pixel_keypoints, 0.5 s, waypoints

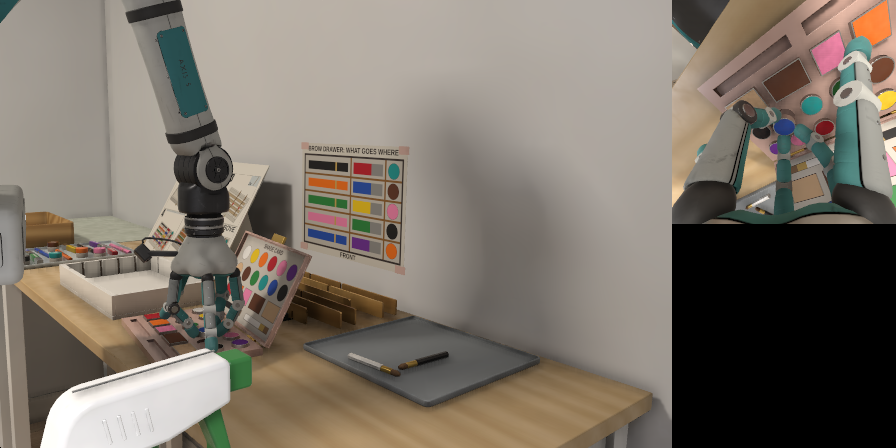R -207 164 972, -2 99 15, 82 -7 56, 25, tips 0 -19 146, 97 -32 142, 12 17 146, -12 17 146, -102 -34 138. Base. Camera 347, 2 -99 -15

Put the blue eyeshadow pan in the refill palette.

R369549502361661507379658498t500501500i501500499m499499500r501499500l500500500 B500500500
